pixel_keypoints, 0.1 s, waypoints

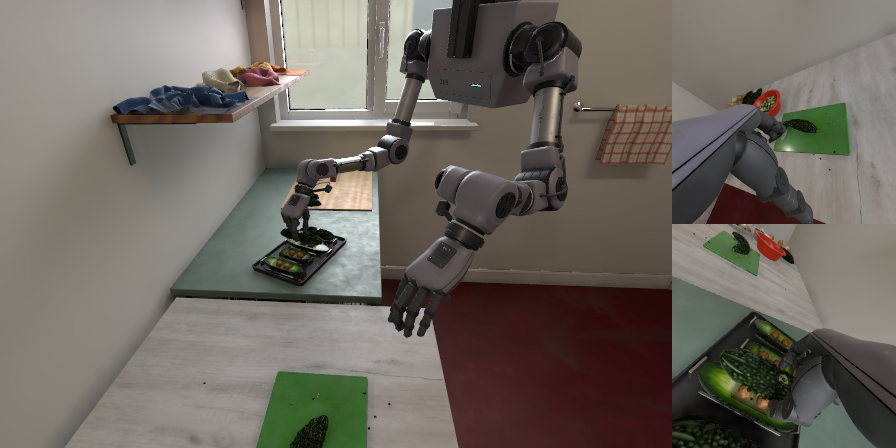R -125 35 1213, 3 88 47, -52 42 -74, 26, tips 14 19 124, 23 74 125, 5 44 63, -12 43 56, -28 40 52. L 154 150 629, 2 88 47, 86 -26 44, 96, tips 15 12 123, 26 -105 124, 5 -106 125, -16 -106 122, -40 -102 103. Base. Camera 674, -3 -88 -47

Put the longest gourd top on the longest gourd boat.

R465469507470512502465518512t502511498i499489498r500500500l500500500 L591539500 B500500500
